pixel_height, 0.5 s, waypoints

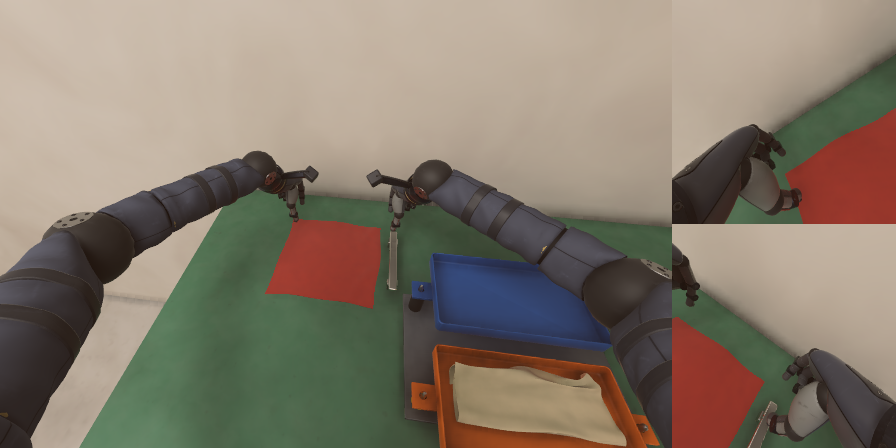R 141 531 556, -13 99 0, 4 1 100, 33, tips 14 14 124, 15 80 125, 6 44 75, -10 40 66, -21 39 59. L -99 553 612, 13 99 -3, -16 -1 -99, 33, tips 15 -14 125, 15 -80 125, 6 -44 74, -10 -40 66, -21 -39 59. Base. Head 3 45. Camera 616, 0 71 71, 100 0 0

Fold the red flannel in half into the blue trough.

R371216062501514499499t500500500i500500500m500500500r500500499l501500500 L298207063500500500500t500500500i500500500m500500500r500500500l500500500 B500500500
